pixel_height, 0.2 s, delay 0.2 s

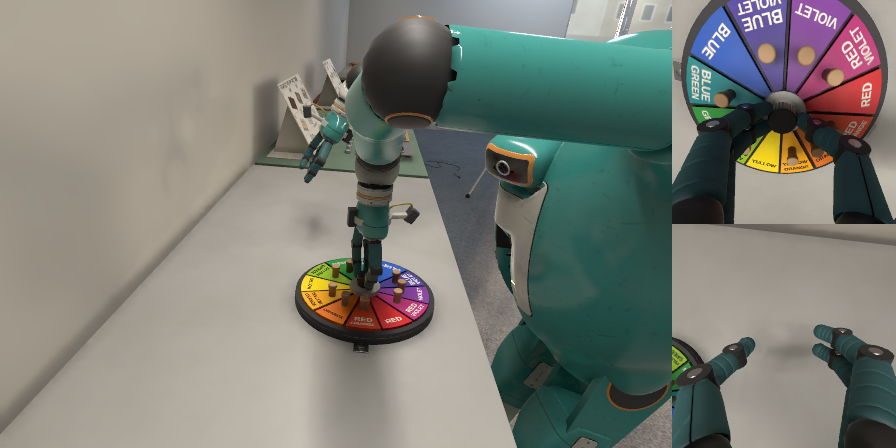R -47 311 990, -47 88 -5, -10 0 100, 63, tips 0 -41 145, 12 40 146, -12 40 146. L 78 407 689, 0 100 2, 17 2 -99, 24, tips 0 21 146, 12 -20 146, -12 -20 147. Base. Camera 460, 2 41 91, 100 -5 0

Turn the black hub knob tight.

R308170149500500500499t500499500i500500500m500501500 L366274053498423501507t500503500i500496500m500496500 B500500500
